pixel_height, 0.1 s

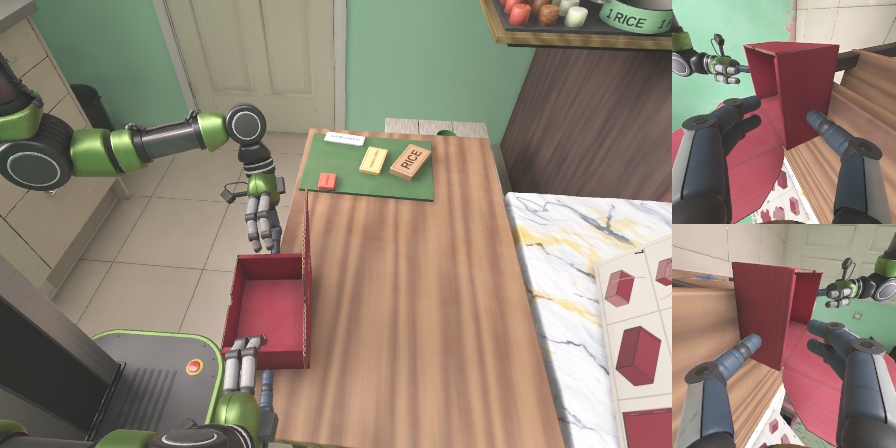R -118 581 236, 4 41 91, -21 -89 41, 50, tips 0 -34 145, 12 33 147, -12 33 146. L -130 583 459, 14 42 -90, 16 89 44, 50, tips 0 34 146, 12 -33 147, -12 -33 147. Base. Camera 663, -1 75 66, 100 1 0

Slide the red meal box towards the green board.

R260363072499500500499t500500500i500500500m500501500 L269249070500500500501t500500500i500500500m500500499 B500500500
